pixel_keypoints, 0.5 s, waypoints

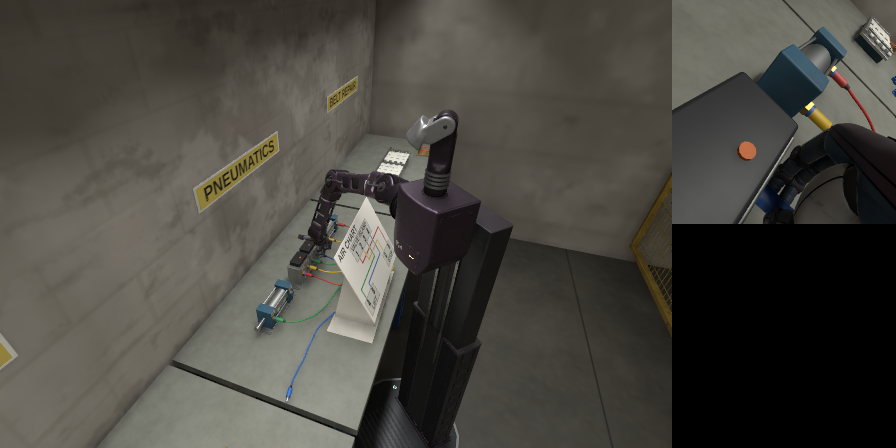R -69 141 1693, -4 87 49, 31 -46 83, 9, tips 10 29 104, 20 51 105, 6 50 105, -9 36 47, -19 35 43. Base. Camera 1132, 0 -83 -56

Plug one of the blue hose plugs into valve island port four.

R485510500483548496487540503t501491500i500510499m500509500r500500501l501500500 B500500500
